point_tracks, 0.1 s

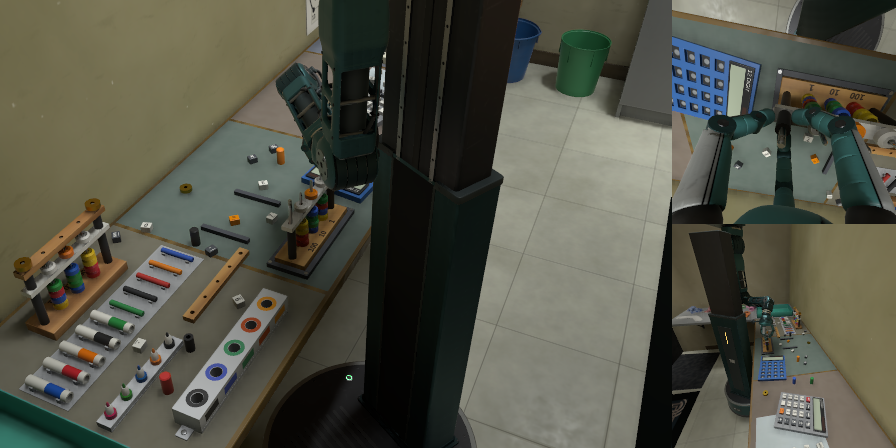R -13 -130 1528, 5 74 67, -70 50 -51, 23, tips 0 -21 152, 17 10 152, -17 10 152. Base. Camera 1008, 0 -77 -63
0: (325.6, 116.9, 1.448)
1: (335.9, 158.9, 1.539)
2: (321.9, 168.0, 1.517)
3: (0.000, -0.021, 0.152)
4: (0.017, 0.010, 0.152)
5: (-0.017, 0.010, 0.152)
base: (0.000, 0.000, 0.000)

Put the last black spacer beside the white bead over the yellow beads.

0: (325.6, 116.9, 1.448)
1: (337.4, 157.9, 1.542)
2: (320.3, 169.0, 1.515)
3: (0.000, -0.025, 0.152)
4: (0.021, 0.012, 0.152)
5: (-0.021, 0.012, 0.152)
base: (0.000, 0.000, -0.001)
